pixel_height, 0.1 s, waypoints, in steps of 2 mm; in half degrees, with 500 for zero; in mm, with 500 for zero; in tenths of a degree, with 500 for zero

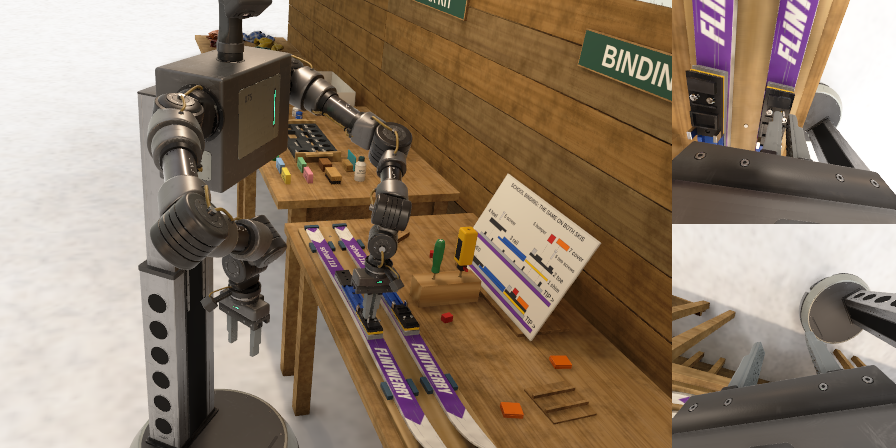R -137 883 1177, 0 100 0, -77 0 63, 58. L 157 922 1389, -6 100 0, -96 -6 -28, 8. Base. Camera 1836, 3 44 90, 100 -8 0

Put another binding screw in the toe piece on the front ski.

R242342476500502500500 L368315452500500500499 B500500500
